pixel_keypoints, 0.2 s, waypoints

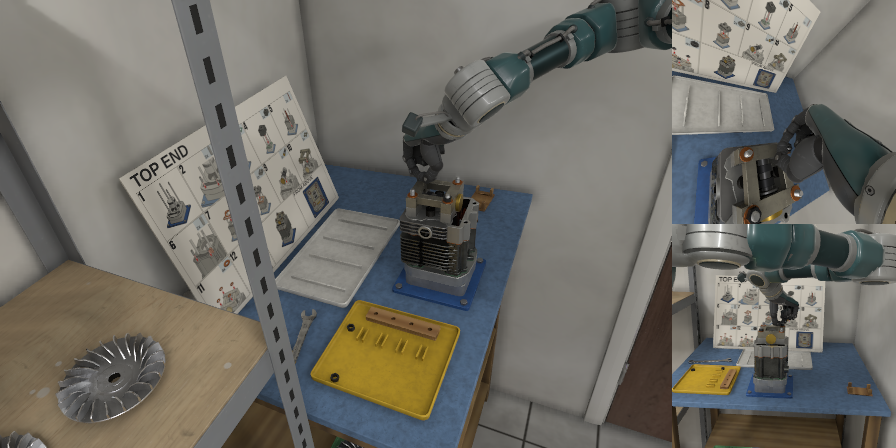R 157 -82 874, 8 79 60, -48 -50 72, 0, tips 21 42 106, 20 50 108, 7 44 65, -10 42 58, -22 41 53. Base. Camera 1443, -10 -82 -57

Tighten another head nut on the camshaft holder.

R588340503591434501582425506t496490500i498513499m499498507r500499505l501499505
